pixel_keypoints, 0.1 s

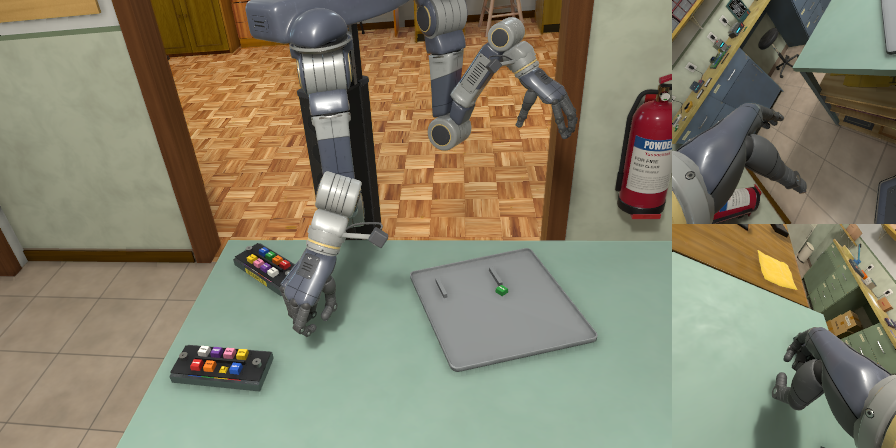R -31 180 1019, 11 83 55, -62 49 -61, 9, tips 17 29 107, 18 64 108, 7 43 74, -10 40 66, -21 39 59. L 494 -230 1381, 12 82 56, -72 -31 62, 96, tips 15 12 123, 21 -106 124, 4 -106 125, -13 -107 122, -28 -104 102. Base. Camera 775, -12 -82 -55

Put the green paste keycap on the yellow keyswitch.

R495561507507630511500650503t500500500i500500500m500500500r500500500l500500500 L708284500 B500500500
